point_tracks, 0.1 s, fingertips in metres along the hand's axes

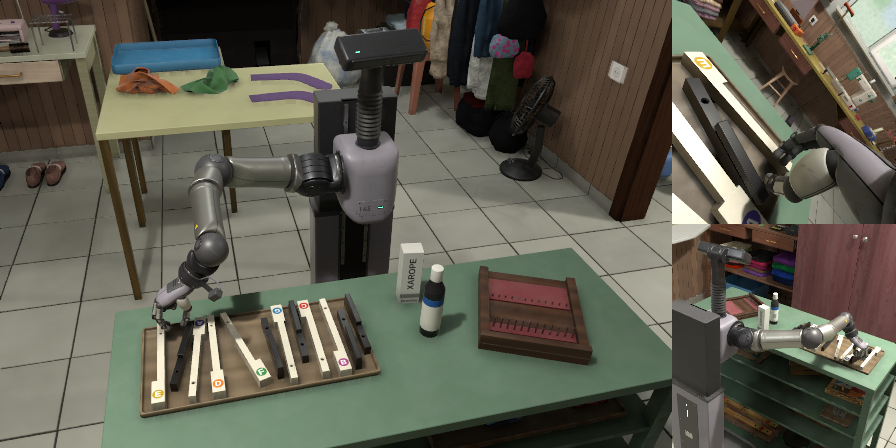R -352 217 1279, -2 83 55, -97 12 -20, 21, tips 13 23 104, 20 56 105, 5 56 105, -9 34 56. Base. Camera 945, 2 -83 -55
0: (166.3, 279.7, 1.213)
1: (183.7, 321.1, 1.283)
2: (164.6, 323.9, 1.275)
3 thumb: (0.013, 0.023, 0.104)
4 index: (0.020, 0.056, 0.105)
5 middle: (0.005, 0.056, 0.105)
6 ring: (-0.009, 0.034, 0.056)
base: (0.000, 0.000, 0.000)

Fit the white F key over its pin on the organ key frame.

0: (166.3, 279.6, 1.213)
1: (183.8, 321.1, 1.283)
2: (164.5, 323.9, 1.275)
3 thumb: (0.013, 0.022, 0.105)
base: (0.003, 0.004, 0.000)
